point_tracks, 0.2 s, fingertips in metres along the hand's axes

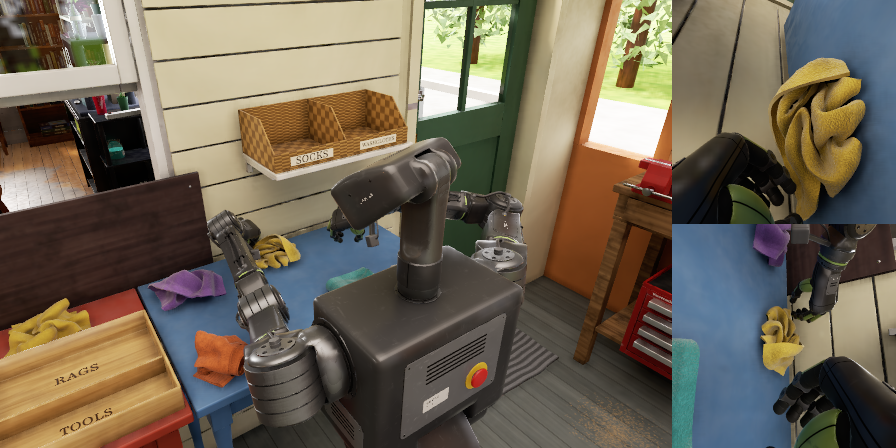R 33 38 1245, 13 48 87, -98 -7 19, 30, tips 15 24 124, 21 69 126, 4 70 125, -13 70 122, -28 72 109. L -274 75 1350, -35 57 74, -59 49 -65, 16, tips 15 -32 123, 21 -65 126, 3 -62 125, -13 -63 122, -28 -62 110. Base. Camera 1536, -2 -89 -46
0: (342.3, 215.3, 1.141)
1: (356.5, 237.8, 1.240)
2: (338.2, 236.3, 1.250)
3 thumb: (0.015, 0.024, 0.124)
4 index: (0.021, 0.069, 0.126)
5 middle: (0.004, 0.070, 0.125)
6 ring: (-0.013, 0.070, 0.122)
7 little: (-0.028, 0.072, 0.109)
10: (250.7, 225.5, 1.260)
11: (237.5, 251.7, 1.338)
12: (246.3, 245.3, 1.361)
13 thumb: (0.015, -0.032, 0.123)
14 index: (0.021, -0.065, 0.126)
15 middle: (0.003, -0.062, 0.125)
16 ring: (-0.013, -0.063, 0.122)
17 little: (-0.028, -0.062, 0.110)
base: (0.000, 0.000, 0.000)

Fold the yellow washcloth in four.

0: (342.3, 215.3, 1.141)
1: (356.4, 237.8, 1.240)
2: (338.3, 236.3, 1.250)
5 middle: (0.004, 0.070, 0.126)
7 little: (-0.027, 0.072, 0.109)
10: (249.4, 225.3, 1.268)
11: (233.8, 252.3, 1.341)
12: (247.2, 243.4, 1.375)
13 thumb: (0.014, -0.022, 0.123)
14 index: (0.021, -0.070, 0.125)
15 middle: (0.003, -0.071, 0.125)
16 ring: (-0.013, -0.071, 0.121)
17 little: (-0.028, -0.073, 0.109)
